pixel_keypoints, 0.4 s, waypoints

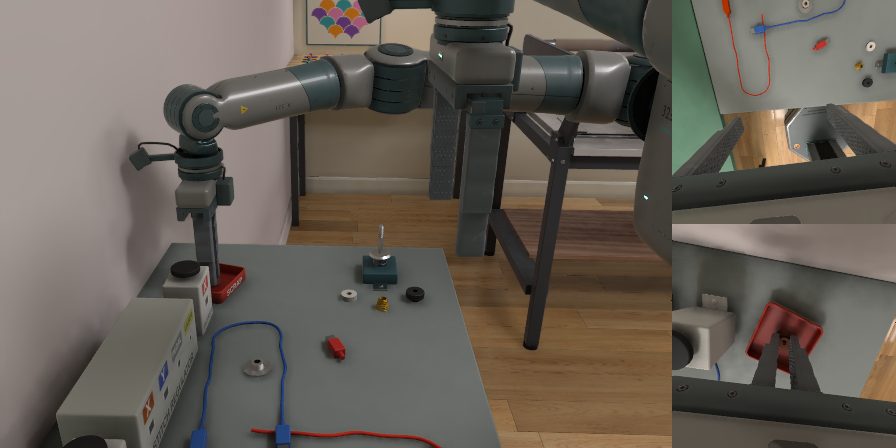R -200 79 959, 0 92 40, 1 -40 92, 15. L 117 -11 600, 0 92 40, -3 -40 91, 128. Camera 483, 1 -92 -40

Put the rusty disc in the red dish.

R367471502371586495377565508 L627301500602443500633530500
